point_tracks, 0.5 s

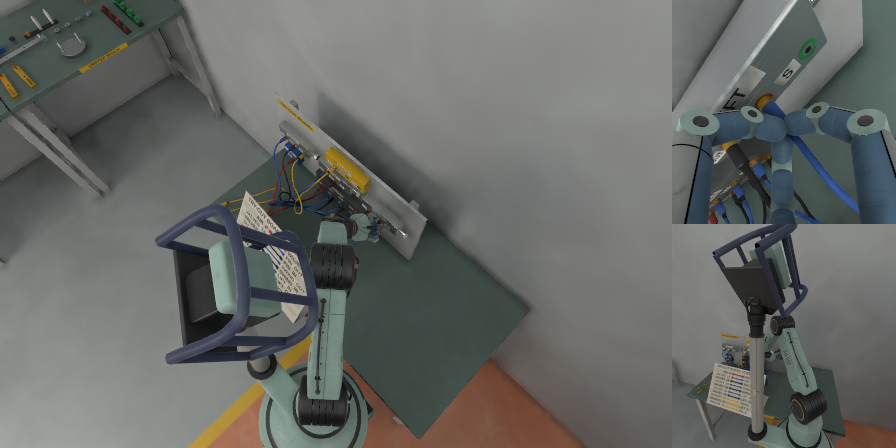R 138 7 1446, 60 -4 80, -38 86 33, 2, tips 0 -7 130, 9 3 134, -10 3 134. Base. Camera 2278, -2 -43 -90
0: (354.9, 226.5, 1.351)
1: (375.2, 222.4, 1.443)
2: (372.7, 227.6, 1.450)
3: (0.000, -0.007, 0.130)
4: (0.009, 0.003, 0.134)
5: (-0.010, 0.003, 0.134)
base: (0.000, 0.000, 0.000)

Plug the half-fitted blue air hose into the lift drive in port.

0: (355.0, 226.2, 1.350)
1: (376.6, 219.4, 1.438)
2: (371.5, 230.0, 1.453)
3: (0.000, -0.020, 0.132)
4: (0.018, 0.010, 0.132)
5: (-0.017, 0.010, 0.132)
